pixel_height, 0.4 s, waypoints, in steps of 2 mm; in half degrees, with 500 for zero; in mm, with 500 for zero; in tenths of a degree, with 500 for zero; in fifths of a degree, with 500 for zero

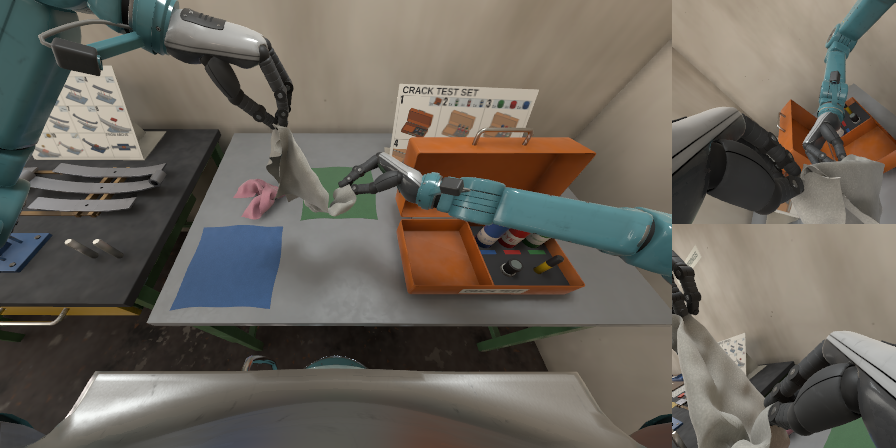R 20 310 313, -93 34 -15, -21 -17 96, 0, tips 14 39 125, 22 49 125, 4 49 125. L -91 178 320, 31 95 5, -93 31 -18, 0, tips 18 -43 123, 22 -57 125, 4 -53 124. Base. Head 0 54. Camera 1400, 0 81 58, 100 0 0

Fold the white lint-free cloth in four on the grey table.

R352172561509508476501t503524490i498485493m500495497 L268134598500483502501t500480491i498517493m500506497
